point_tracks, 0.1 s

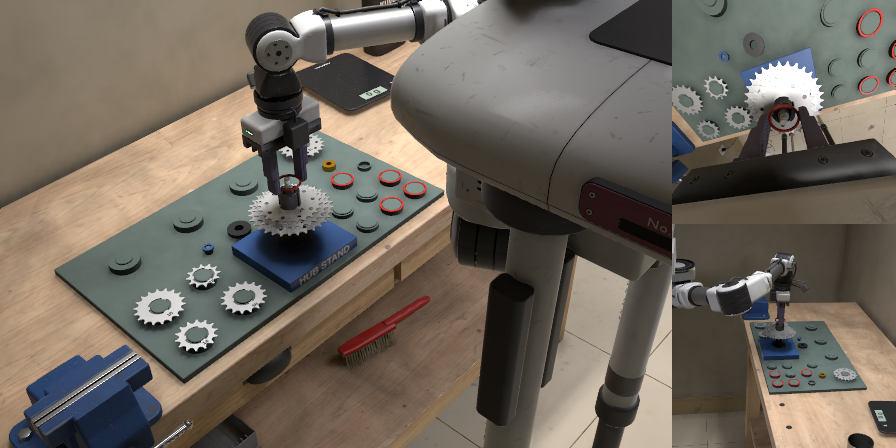R -74 -69 1204, 5 79 61, 75 -43 50, 41. Base. Camera 840, -6 -79 -62
0: (279.0, 108.7, 1.130)
1: (270.6, 186.0, 1.189)
2: (301.8, 170.0, 1.219)
base: (0.000, 0.000, 0.000)

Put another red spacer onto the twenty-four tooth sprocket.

0: (279.4, 111.2, 1.133)
1: (275.6, 185.7, 1.196)
2: (297.5, 174.4, 1.217)
